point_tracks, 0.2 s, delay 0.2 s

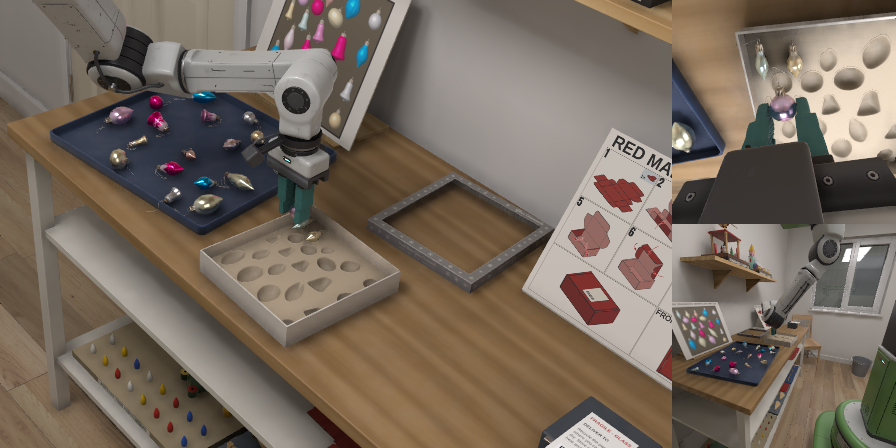R -69 -24 1739, -8 81 58, 72 46 -53, 25. Base. Camera 1087, 9 -81 -59
0: (298.0, 146.8, 1.669)
1: (284.0, 202.5, 1.751)
2: (303.1, 214.8, 1.727)
base: (0.000, 0.000, 0.000)

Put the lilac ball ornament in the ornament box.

0: (296.8, 158.7, 1.682)
1: (283.3, 213.6, 1.763)
2: (301.4, 225.5, 1.740)
